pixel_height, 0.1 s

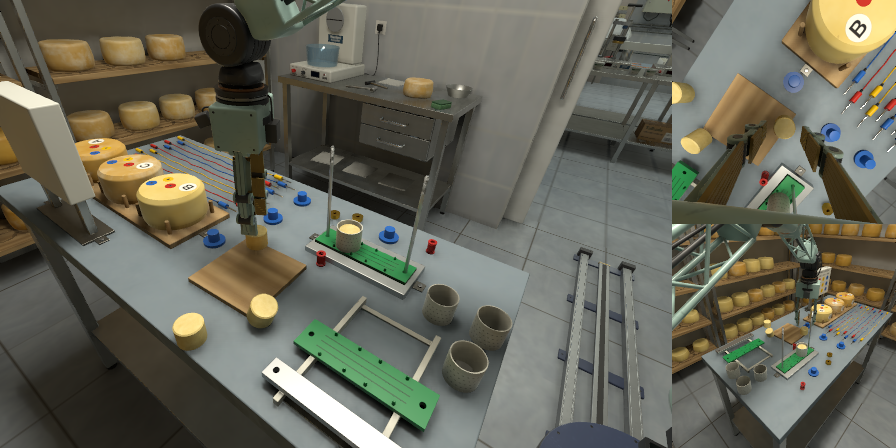R -153 401 609, 0 100 0, 8 0 100, 67. Base. Camera 496, 3 56 83, 100 -6 0

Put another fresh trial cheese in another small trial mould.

R253214093500500500500 B500500500
